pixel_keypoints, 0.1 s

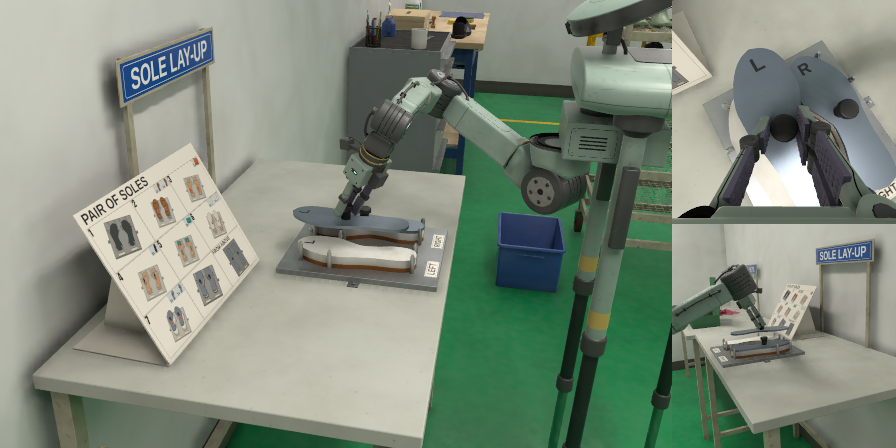R 24 -41 1551, -36 67 65, 69 -29 67, 30. Base. Camera 712, 1 -92 -40

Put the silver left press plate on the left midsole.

R536431480509493483521485478 B500500500
